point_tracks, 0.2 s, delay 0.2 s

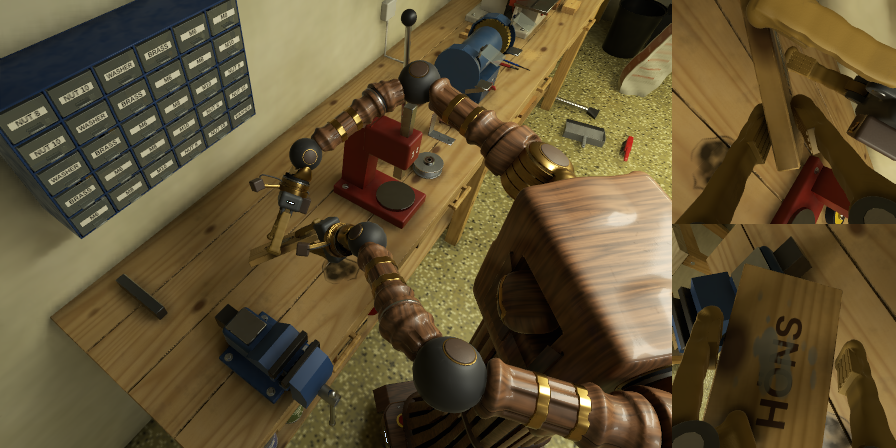R -140 40 970, -36 92 17, -14 -23 96, 95. L -69 33 955, -61 1 79, -36 -90 -26, 14. Camera 977, 1 -63 -78
0: (291.1, 191.6, 0.950)
1: (273.4, 248.0, 0.914)
2: (273.1, 234.3, 1.025)
10: (336.8, 239.0, 0.860)
11: (301.2, 231.3, 0.950)
12: (306.8, 244.6, 0.959)

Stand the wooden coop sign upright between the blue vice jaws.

0: (287.0, 186.9, 0.946)
1: (268.9, 243.7, 0.907)
2: (269.3, 229.9, 1.023)
10: (337.0, 238.9, 0.859)
11: (302.4, 233.8, 0.951)
12: (305.7, 241.8, 0.957)
